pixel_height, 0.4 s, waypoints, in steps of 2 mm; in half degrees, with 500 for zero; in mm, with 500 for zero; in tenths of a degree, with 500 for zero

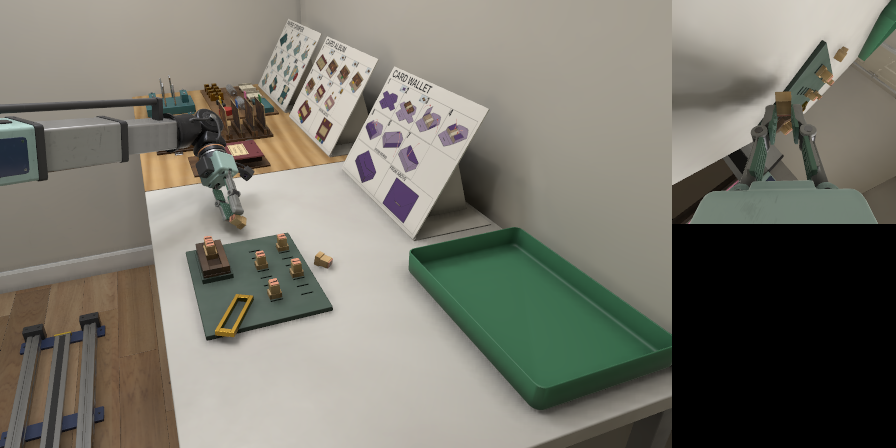R -231 518 1026, 35 56 -75, 73 -67 -16, 18. Base. Camera 1367, -1 47 88, 100 2 0

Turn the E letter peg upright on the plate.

R230212423451447561491
